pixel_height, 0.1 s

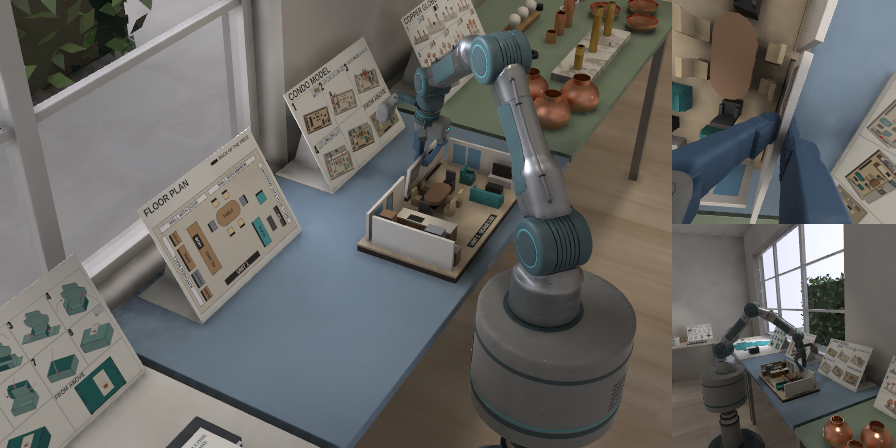R 215 1360 2183, -8 99 8, -86 -10 50, 7. Base. Camera 1463, 0 58 81, 100 1 0

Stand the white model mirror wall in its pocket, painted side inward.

R419162097501500501493 B500500500
